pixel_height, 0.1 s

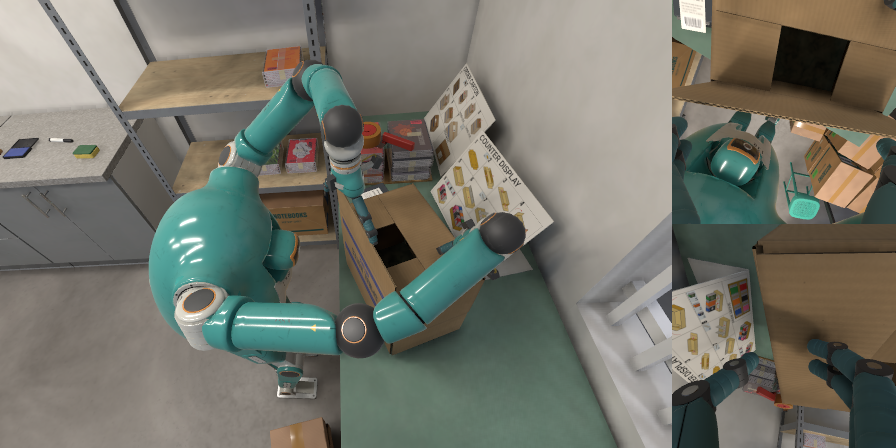R 238 691 469, -3 87 49, -92 17 -35, 49, tips 0 -34 145, 12 31 147, -12 33 147. L -16 587 504, 1 100 0, 47 0 -88, 126, tips 0 95 131, 12 -95 133, -12 -95 133. Base. Camera 1015, -7 78 63, 100 9 0

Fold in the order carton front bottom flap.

R459248314500500499505i500510502m500500500 L334216415500500501500t500499500i500500500m500500500 B500500500
